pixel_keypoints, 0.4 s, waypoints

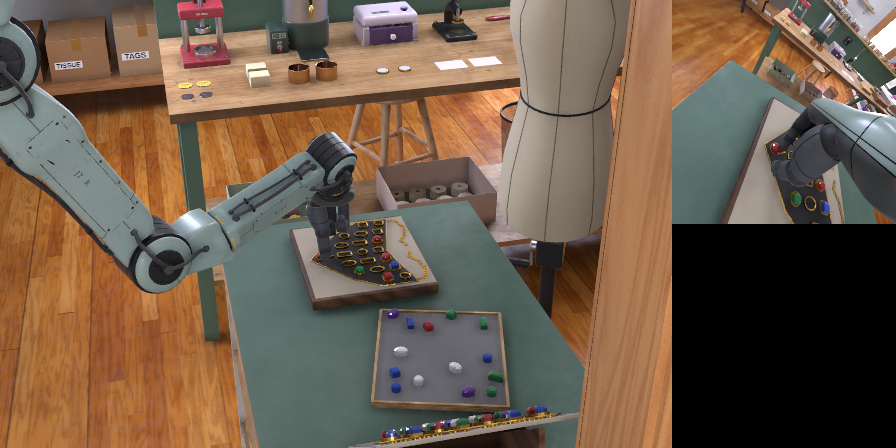R -21 46 1811, 4 90 43, -2 -43 90, 9, tips 19 34 148, 21 73 148, 8 52 89, -13 48 79. Camera 993, -3 -87 -49

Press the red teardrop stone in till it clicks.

R485442497488533497488526493t503526492i504481494m500500496r500500496
